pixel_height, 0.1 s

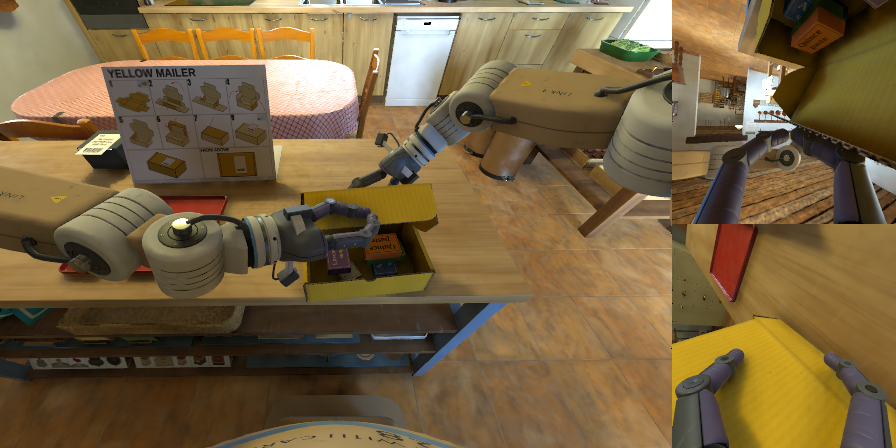R 46 376 385, -67 73 -17, 60 66 45, 94, tips 0 -55 147, 0 55 147. L 51 272 253, 85 26 46, -50 15 85, 1, tips 0 15 143, 0 -2 142. Base. Head 0 48. Camera 480, 0 75 66, 100 0 0

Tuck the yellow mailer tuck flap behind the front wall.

R356207104498498501501t500499500i500500500 L369223203515501508499t500498499i500505497 B500500500
